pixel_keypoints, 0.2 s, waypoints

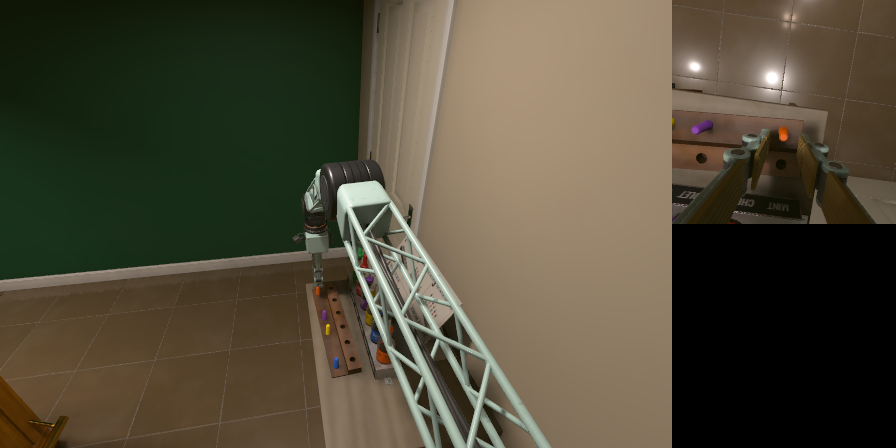R -75 218 1307, 0 85 52, -16 -52 84, 40. Base. Camera 967, 0 -85 -52

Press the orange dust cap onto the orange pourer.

R480545502482587502480572502 B500500500
